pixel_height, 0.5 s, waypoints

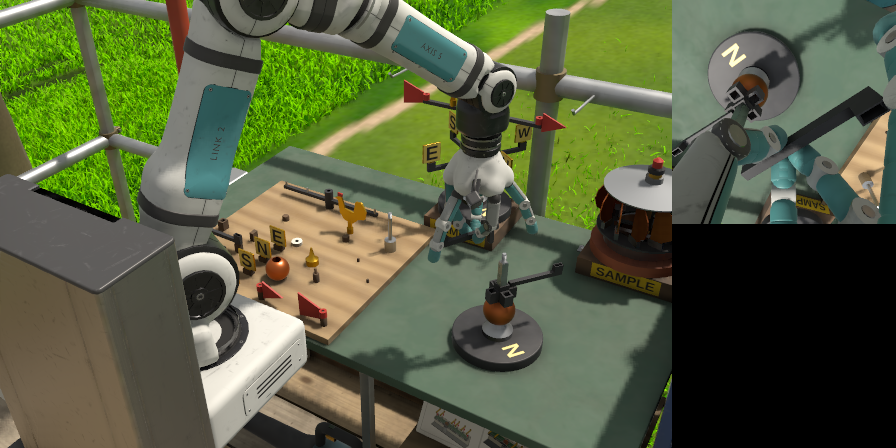R 191 657 980, -1 100 0, -38 -1 92, 5, tips 0 -10 146, 89 -29 145, 6 8 147, -6 8 146, -90 -29 145. Base. Camera 901, -3 54 84, 100 5 0

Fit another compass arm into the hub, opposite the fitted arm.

R477264182499501499495t500515490i500500500m492486490r508489492l500500500 B500501500
